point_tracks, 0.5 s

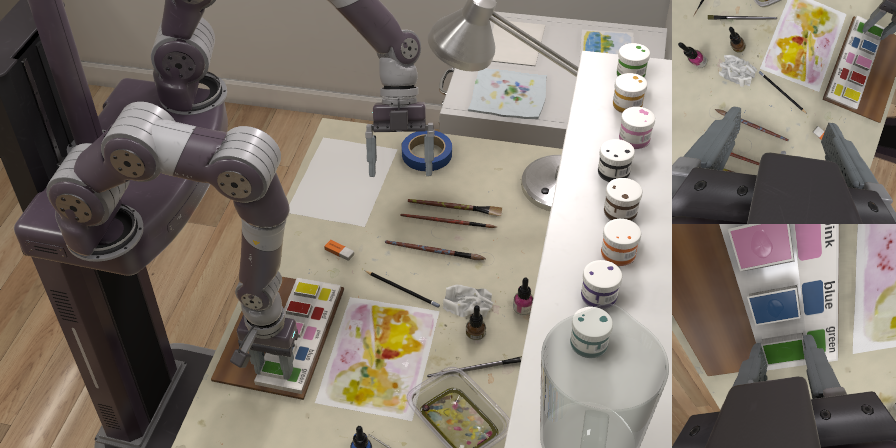R -113 259 1802, 7 70 71, 96 14 -23, 43. L 120 -102 1852, 3 97 23, -99 1 10, 94. Base. Camera 1484, -7 -70 -71
0: (265.1, 324.4, 1.717)
1: (256.3, 363.1, 1.809)
2: (289.3, 369.2, 1.794)
10: (398.5, 103.8, 1.825)
11: (369.1, 168.6, 1.858)
12: (430.3, 167.8, 1.847)
base: (0.000, 0.000, 0.000)

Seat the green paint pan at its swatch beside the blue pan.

0: (265.4, 324.8, 1.718)
1: (252.9, 362.8, 1.812)
2: (293.7, 370.5, 1.794)
10: (398.5, 103.9, 1.825)
11: (369.0, 168.7, 1.858)
12: (430.3, 167.9, 1.846)
